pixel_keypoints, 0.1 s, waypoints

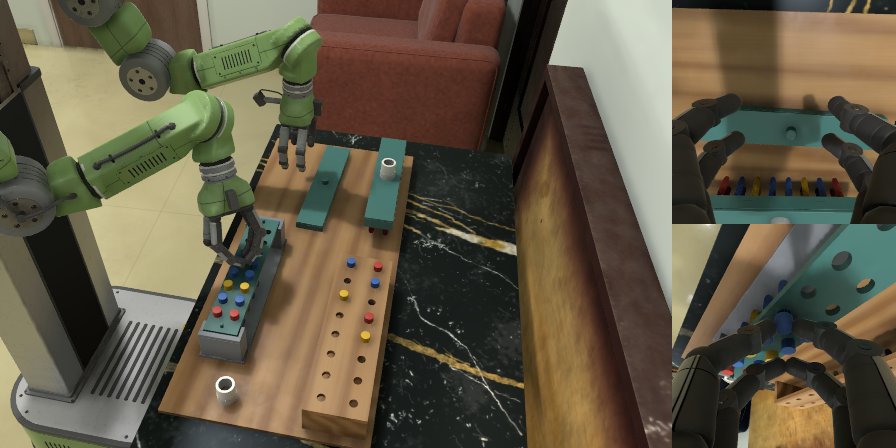R -170 59 1068, 18 92 36, 87 -31 38, 11, tips 18 -13 147, 18 14 147, -18 8 144, -18 -6 144. L -81 -154 1288, -4 73 69, 18 -67 72, 71, tips 18 43 146, 18 -43 146, -18 -43 146, -18 43 146. Base. Camera 1597, 4 -73 -69

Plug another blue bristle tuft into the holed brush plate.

R388456502399552504409546500t500508497i500488496m500497499r500503499 L461320500466373502457413498t500501500i500500500m500499500r500500500 B500500500
